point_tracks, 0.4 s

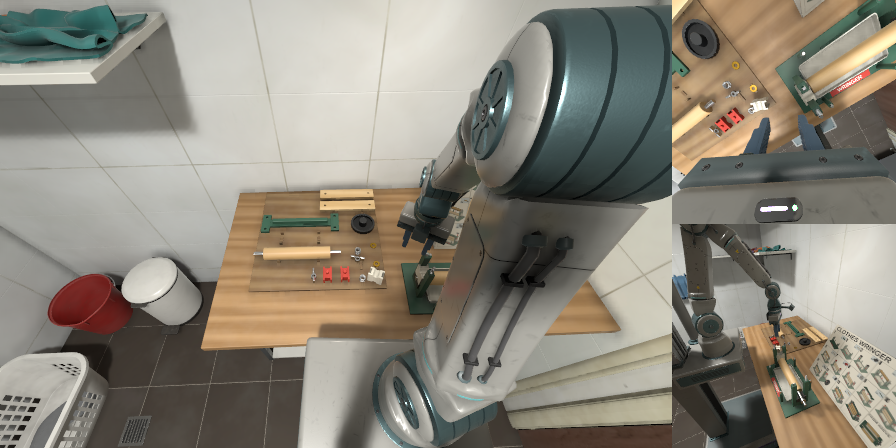R 201 55 680, 0 61 79, 88 38 -29, 40. Base. Camera 1567, 0 -62 -78
0: (427.2, 214.7, 0.585)
1: (403.1, 240.2, 0.689)
2: (425.9, 249.6, 0.671)
base: (0.000, 0.000, 0.000)

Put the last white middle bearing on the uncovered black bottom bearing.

0: (414.9, 217.4, 0.600)
1: (395.0, 239.6, 0.709)
2: (413.4, 253.8, 0.682)
